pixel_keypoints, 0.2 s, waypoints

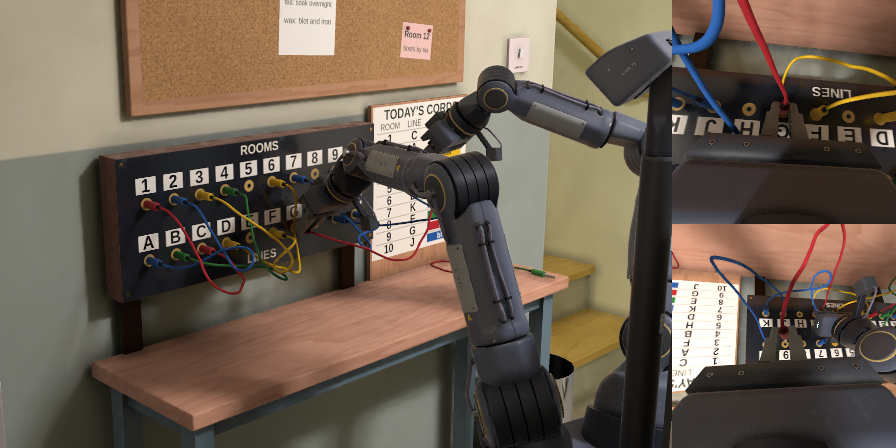R 152 -108 1825, -60 60 53, -53 21 -82, 13. L -59 5 1855, -52 53 67, -71 17 -68, 13. Base. Camera 630, 0 -97 -24

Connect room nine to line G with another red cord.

R620354500581414497576416503 L495450505461501507468499502
